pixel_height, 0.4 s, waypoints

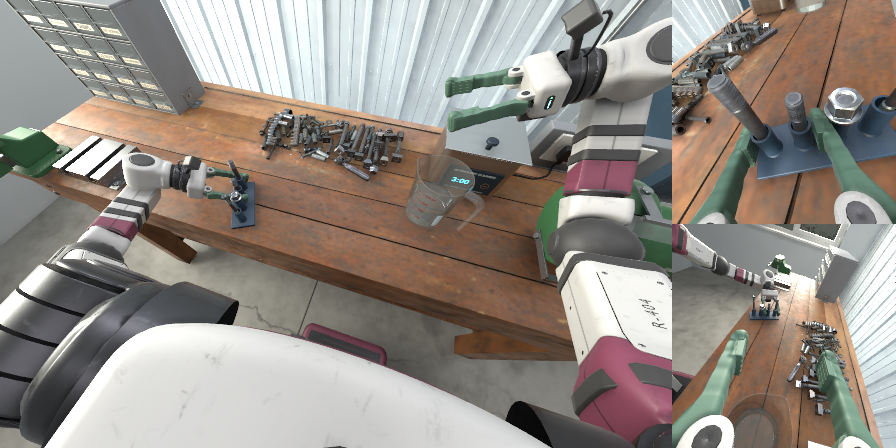R 191 208 347, -91 36 19, 21 0 98, 80. L -256 476 397, 87 47 16, 18 0 -98, 58. Camera 505, 0 86 51, 100 0 0

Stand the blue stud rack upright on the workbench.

R456101298500500500500 L228186040500500500501
